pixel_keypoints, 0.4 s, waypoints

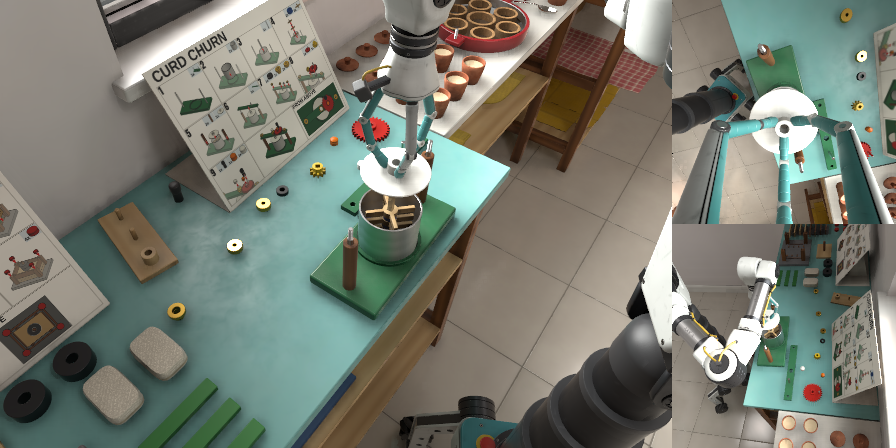R 96 -94 794, -1 65 76, -12 -75 65, 21, tips 0 -16 199, 15 9 199, -15 9 199. Base. Camera 1556, 0 -65 -76

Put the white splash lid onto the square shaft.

R568321506561423512558406499t500514495i483488493m515489493 B500500500
